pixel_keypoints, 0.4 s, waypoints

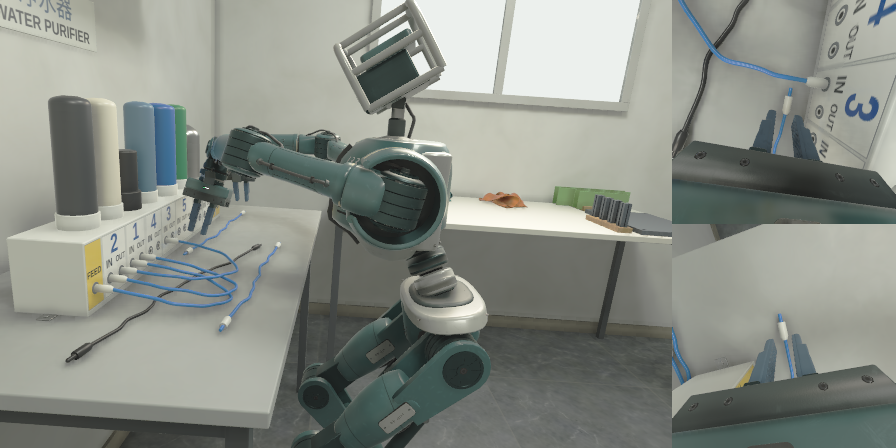R -335 -95 1570, -3 87 48, 100 7 -6, 23. L -356 12 1134, -28 96 1, -96 -28 3, 23. Base. Camera 363, 7 -97 -23

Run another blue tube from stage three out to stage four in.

R403412502400458502412459502 L375439501354502502370509502 B500500500
